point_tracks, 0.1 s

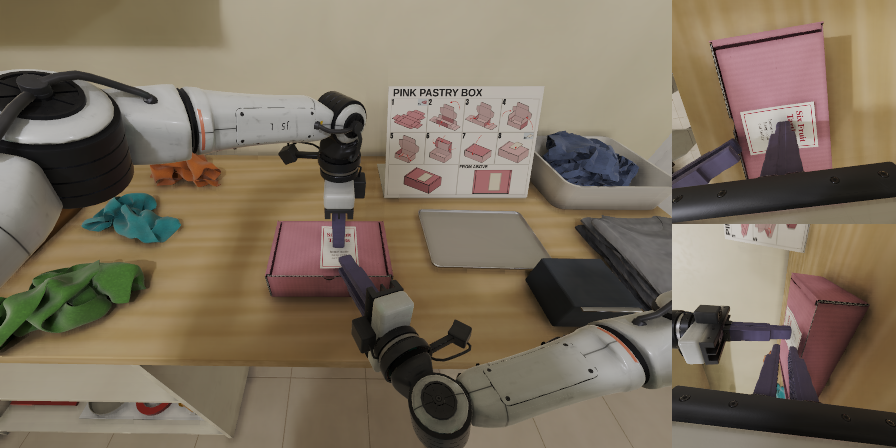R 20 79 505, -36 -49 80, 0 85 52, 14. L 5 35 577, 0 73 68, 1 -68 73, 0. Base. Camera 505, 0 -73 -69
0: (377.2, 315.4, 0.410)
1: (346.0, 258.7, 0.497)
2: (345.7, 273.1, 0.514)
10: (338.0, 193.6, 0.495)
11: (337.6, 236.2, 0.584)
12: (337.6, 243.2, 0.570)
base: (0.000, 0.000, 0.000)

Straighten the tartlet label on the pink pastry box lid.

0: (386.0, 322.1, 0.393)
1: (351.6, 262.5, 0.480)
2: (351.1, 277.2, 0.498)
10: (337.7, 195.7, 0.499)
11: (337.3, 237.7, 0.588)
12: (337.3, 244.7, 0.574)
